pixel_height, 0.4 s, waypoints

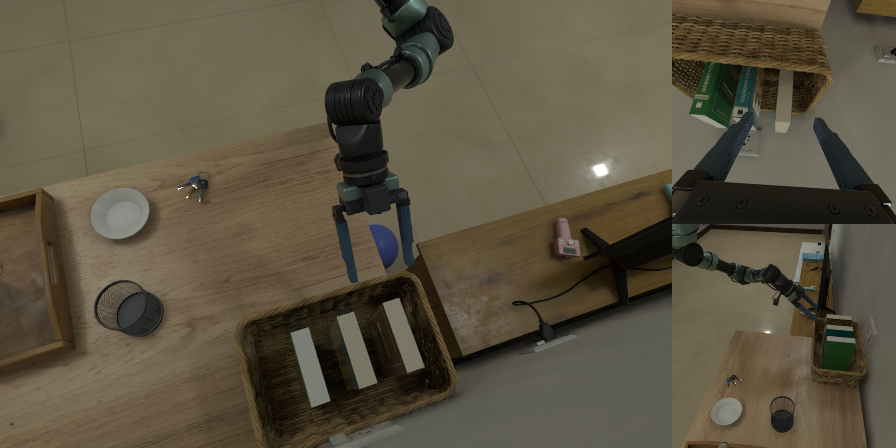R 116 620 178, 23 65 -72, 95 0 31, 80. Camera 817, 7 93 36, 100 -8 0

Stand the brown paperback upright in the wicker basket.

R378253210500500500500
